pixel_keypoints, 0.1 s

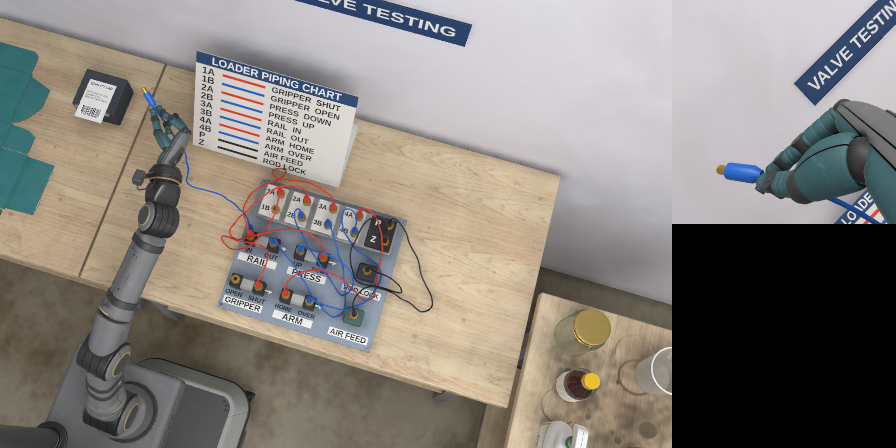R -349 -221 1508, -53 -82 19, 85 -51 15, 0, tips 15 31 106, 14 44 106, 5 37 57. Base. Camera 1957, 2 -29 -96

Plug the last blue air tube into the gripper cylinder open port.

R355432486323381512332374512t498510497i501494497m500500500 B500500500
